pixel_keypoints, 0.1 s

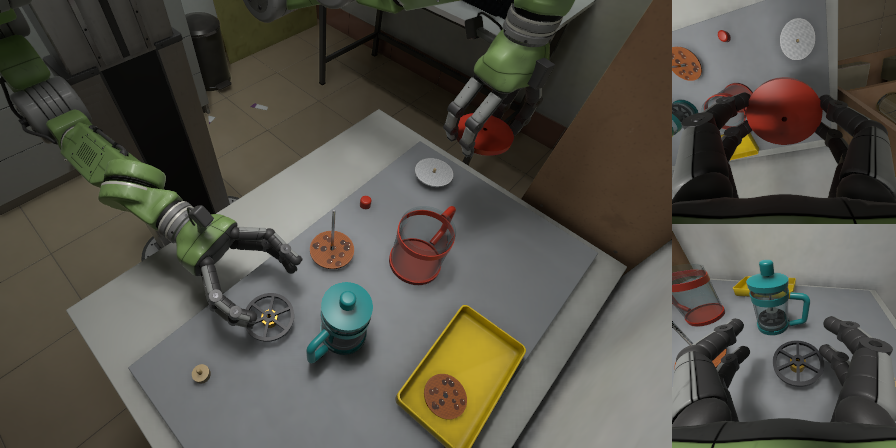R -97 94 565, 81 59 -3, -52 68 -52, 89, tips 18 -53 147, 18 52 147, -18 52 146, -18 -52 147. L 226 -143 590, -3 59 81, 86 -39 32, 74, tips 18 46 147, 18 -44 147, -18 -46 147, -18 45 147. Base. Camera 600, 4 -59 -81

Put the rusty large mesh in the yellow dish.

R377498513462521545425609539t500500500i500501500m500500500r500500500 L678250500665347496627371504t500493500i503509500m503513500r503488500 B500500500
